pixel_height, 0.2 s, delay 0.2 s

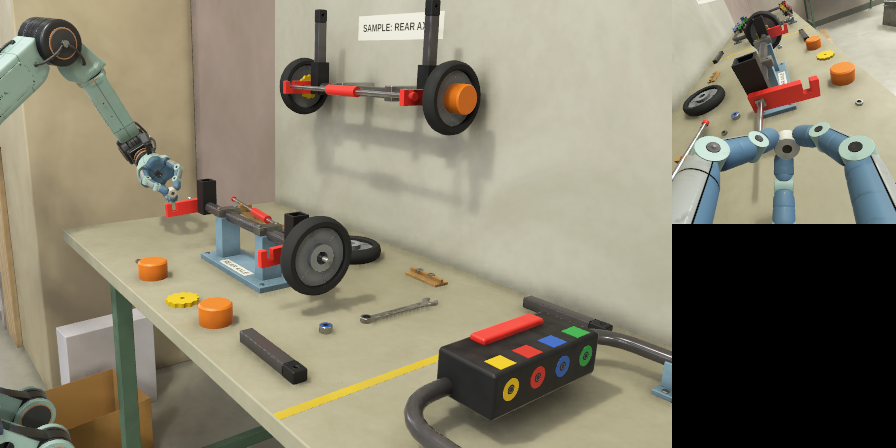R -384 305 1445, 57 30 -77, -67 71 -22, 15, tips 0 -13 146, 15 8 146, -13 8 146. Base. Camera 422, 1 25 97, 100 -2 0

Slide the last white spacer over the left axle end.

R182191110456494506485t500515492i479488488m520490488 B500500500
